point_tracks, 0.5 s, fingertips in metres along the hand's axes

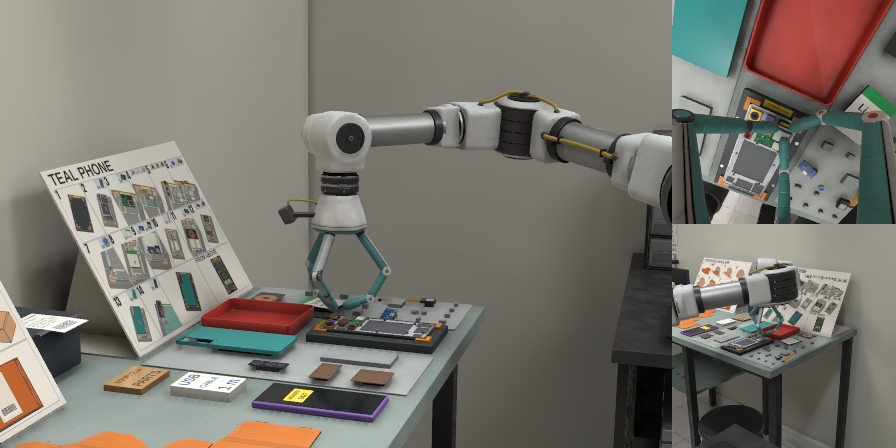R 2 154 1637, -2 99 14, 41 -12 91, 16, tips 0 -14 168, 13 7 168, -12 7 168. Base. Camera 476, 0 -98 -19
0: (337.6, 245.5, 1.620)
1: (331.5, 323.2, 1.621)
2: (340.8, 318.6, 1.653)
3 thumb: (0.000, -0.014, 0.168)
4 index: (0.013, 0.007, 0.168)
5 middle: (-0.012, 0.007, 0.168)
base: (0.000, 0.000, 0.000)

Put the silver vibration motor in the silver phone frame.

0: (355.7, 242.8, 1.637)
1: (344.1, 318.1, 1.649)
2: (364.8, 316.2, 1.663)
3 thumb: (0.000, -0.013, 0.168)
